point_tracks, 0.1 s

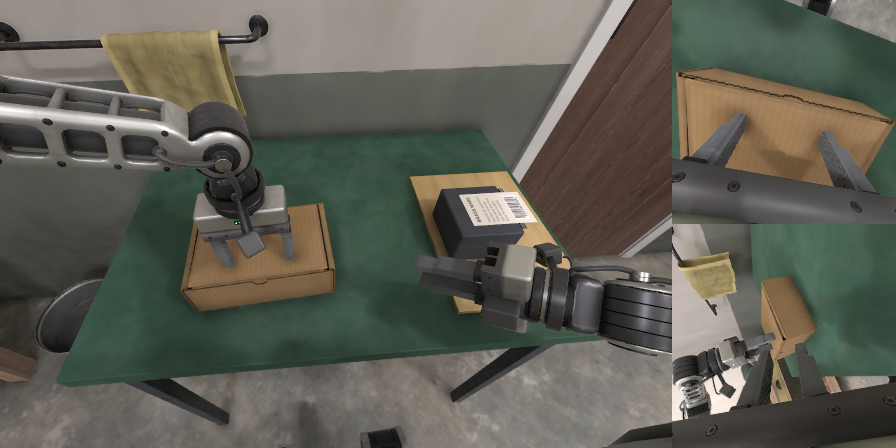R 127 67 415, -81 -11 57, 33 72 61, 26. L -121 48 471, 0 65 76, -99 12 -10, 83. Base. Head -8 50. Camera 484, 0 -64 -76
0: (529.2, 292.5, 0.347)
1: (424.2, 260.5, 0.401)
2: (429.0, 281.4, 0.430)
10: (238.9, 199.8, 0.379)
11: (224.2, 258.2, 0.466)
12: (290.6, 249.6, 0.476)
base: (0.000, 0.000, 0.000)
head: (-0.141, 0.871)

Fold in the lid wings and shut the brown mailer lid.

0: (539.7, 293.8, 0.348)
1: (434.6, 259.5, 0.405)
2: (438.5, 280.6, 0.433)
10: (239.3, 201.1, 0.381)
11: (224.6, 259.1, 0.468)
12: (290.8, 250.5, 0.478)
